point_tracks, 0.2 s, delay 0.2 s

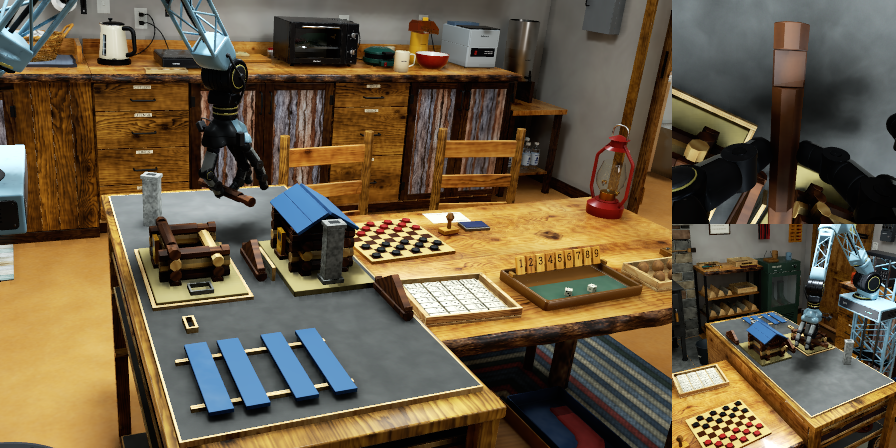R -271 -90 1747, -5 93 37, 69 -24 68, 17, tips 0 -21 174, 30 95 177, 0 19 177, -30 96 176. Camera 1564, 7 -93 -36
0: (224.6, 139.2, 1.702)
1: (219.2, 188.0, 1.734)
2: (231.1, 185.0, 1.759)
3: (0.000, -0.021, 0.174)
4: (0.030, 0.095, 0.177)
5: (0.000, 0.019, 0.177)
6: (-0.030, 0.096, 0.176)

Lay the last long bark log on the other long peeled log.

0: (216.1, 140.2, 1.603)
1: (212.2, 191.1, 1.641)
2: (220.9, 189.8, 1.652)
3: (0.000, 0.006, 0.162)
4: (0.030, 0.094, 0.177)
5: (0.000, -0.022, 0.154)
6: (-0.030, 0.095, 0.176)
